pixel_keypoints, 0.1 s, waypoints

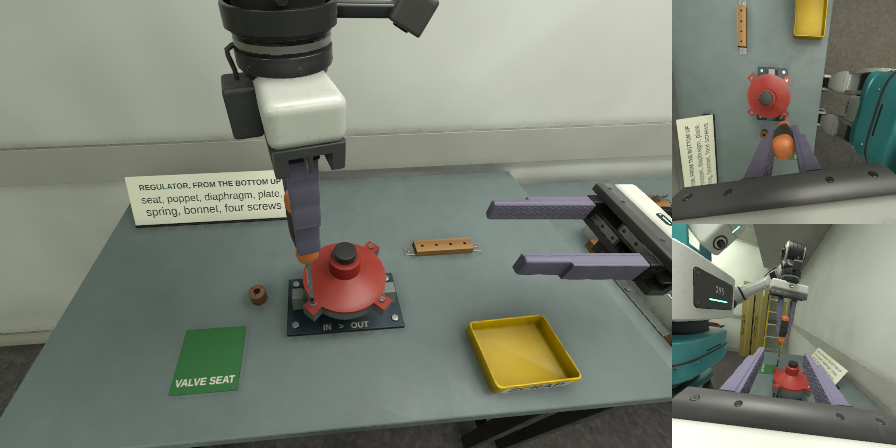R 201 12 334, -100 0 0, 0 -72 70, 71. L -35 6 320, 0 70 72, 29 69 -67, 29. Base. Head 0 46. Camera 488, 0 -70 -72

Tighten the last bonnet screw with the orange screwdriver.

R782512498694563500660474500 L454353492473514537459502457 B500500500 E499500
